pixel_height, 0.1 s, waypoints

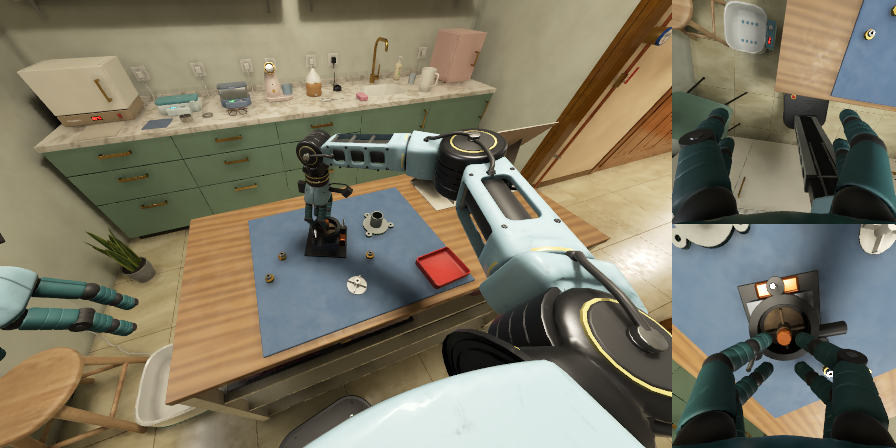R -47 473 471, 0 100 0, -23 0 -97, 23, tips 19 -20 131, 19 20 131, -19 20 131, -19 -20 131. L -329 289 82, 0 100 0, 88 0 47, 112, tips 19 66 131, 19 -66 131, -19 -66 131, -19 66 131. Base. Head -28 47. Camera 585, 0 73 69, 100 0 0

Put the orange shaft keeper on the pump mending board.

R319218105500500500501t500500500i500500500m500500500r500500500 L057340296 B500500500 E501500
